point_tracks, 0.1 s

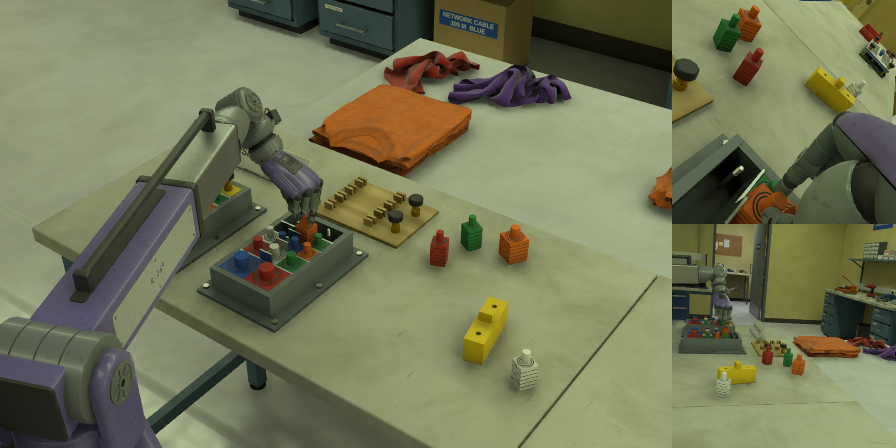R -59 -15 1766, 2 81 58, 89 25 -39, 0, tips 15 38 122, 16 62 122, 7 33 71, -8 29 65, -17 31 57. Base. Camera 1115, -3 -82 -58
0: (300.1, 159.0, 1.696)
1: (298.3, 213.2, 1.770)
2: (307.8, 215.9, 1.762)
3: (0.015, 0.038, 0.122)
4: (0.016, 0.062, 0.122)
5: (0.007, 0.033, 0.071)
6: (-0.008, 0.029, 0.065)
7: (-0.017, 0.031, 0.057)
base: (0.000, 0.000, 0.000)

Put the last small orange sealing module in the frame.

0: (300.0, 161.9, 1.700)
1: (298.3, 215.9, 1.773)
2: (307.7, 218.6, 1.765)
3: (0.016, 0.046, 0.119)
4: (0.017, 0.054, 0.120)
5: (0.007, 0.032, 0.071)
6: (-0.009, 0.029, 0.063)
7: (-0.016, 0.030, 0.058)
